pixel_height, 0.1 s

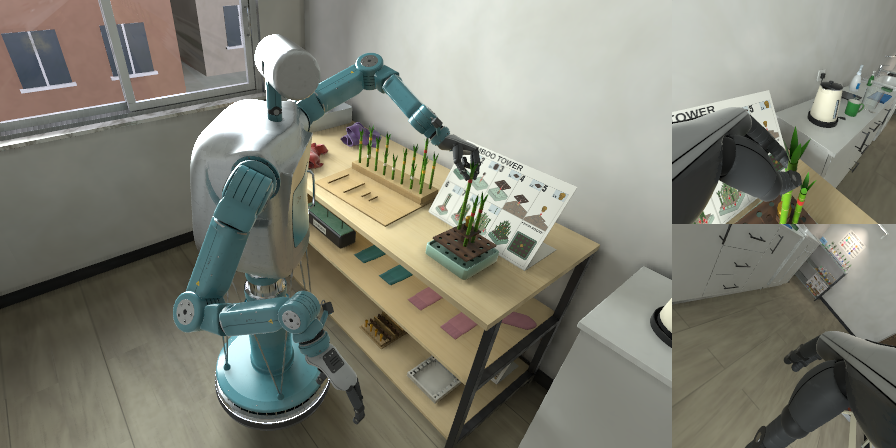R 26 821 523, 0 100 -1, 72 0 -69, 96, tips 15 -12 123, 21 106 124, 4 106 125. L 411 578 1090, 16 69 -71, -98 1 -21, 0, tips 15 -37 124, 16 -58 125, 7 -45 63. Base. Camera 879, 1 57 82, 100 -2 0

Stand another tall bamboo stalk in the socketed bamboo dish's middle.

Rt500500500i500500500 L469177296500500500501t501490497i502510497m500500500
